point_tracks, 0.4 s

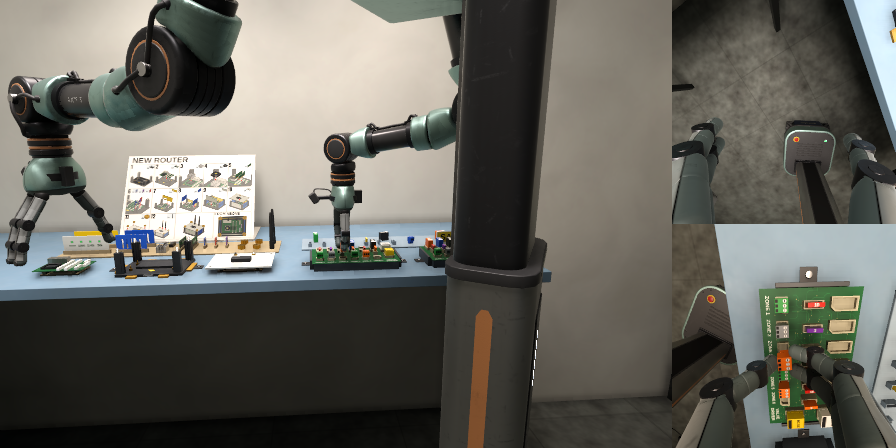R 19 47 1032, 1 97 26, -9 -25 96, 10, tips 0 -14 145, 12 13 147, -12 13 146. L -458 35 700, 1 98 21, 49 -19 85, 126, tips 0 75 145, 12 -74 147, -12 -74 147. Base. Camera 334, -1 -98 -21
0: (342.0, 194.6, 1.001)
1: (343.1, 243.7, 1.017)
2: (341.8, 240.1, 1.046)
3: (0.000, -0.014, 0.145)
4: (0.012, 0.013, 0.147)
5: (-0.012, 0.013, 0.146)
10: (54.0, 172.4, 0.675)
11: (106.5, 234.1, 0.763)
12: (15.9, 254.5, 0.638)
13: (0.000, 0.075, 0.145)
14: (0.012, -0.074, 0.147)
15: (-0.012, -0.074, 0.147)
base: (0.000, 0.000, 0.000)

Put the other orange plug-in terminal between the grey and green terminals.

0: (341.7, 198.5, 1.001)
1: (342.5, 246.8, 1.022)
2: (341.7, 244.4, 1.042)
3: (0.000, -0.010, 0.143)
4: (0.012, 0.010, 0.146)
5: (-0.012, 0.010, 0.146)
10: (54.9, 172.1, 0.676)
11: (107.2, 233.8, 0.763)
12: (16.8, 254.0, 0.639)
